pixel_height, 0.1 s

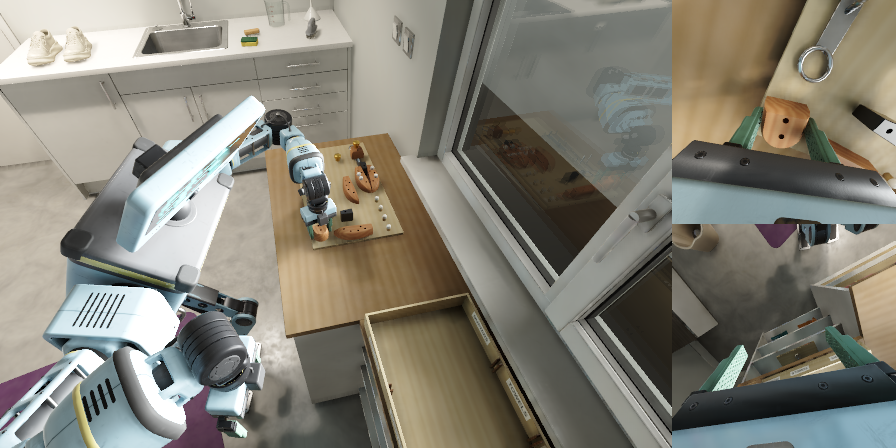R -174 650 180, 0 100 0, 4 0 100, 110. L -77 909 783, 0 100 0, 90 0 44, 57. Base. Camera 945, -2 74 67, 100 2 0

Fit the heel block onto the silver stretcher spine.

R246393295 L319230036500500500484 B500500500
